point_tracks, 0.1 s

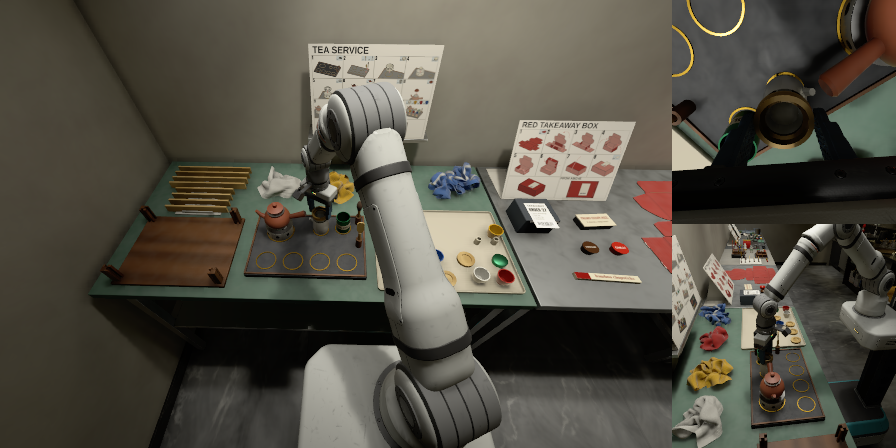R -54 -41 920, 0 64 77, -85 -40 34, 56. Base. Camera 806, 0 -63 -78
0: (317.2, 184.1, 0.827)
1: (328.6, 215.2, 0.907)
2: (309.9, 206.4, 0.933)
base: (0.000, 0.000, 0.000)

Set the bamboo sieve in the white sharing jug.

0: (317.7, 186.8, 0.835)
1: (327.7, 216.8, 0.917)
2: (311.1, 208.8, 0.939)
